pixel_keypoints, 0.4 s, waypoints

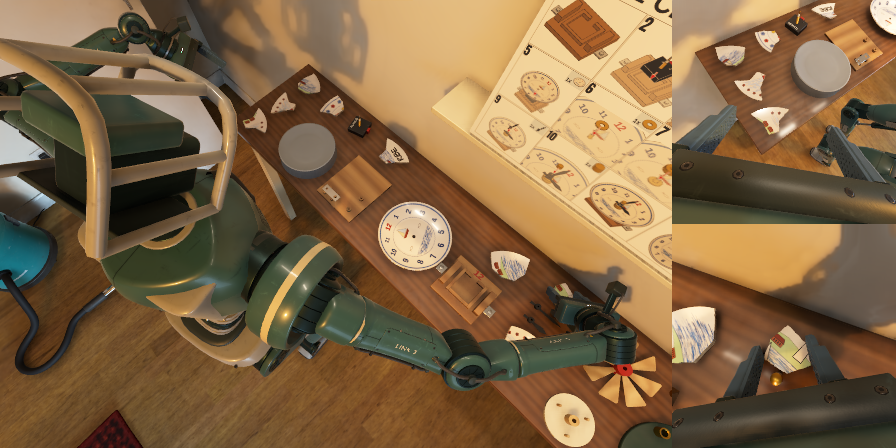R 561 173 851, 17 -24 95, 98 18 -13, 51. L -320 -387 930, 68 29 67, -5 93 -36, 110. Base. Camera 906, -6 -37 -93

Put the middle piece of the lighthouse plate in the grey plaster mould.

R756632482715592484744600485 B500500500
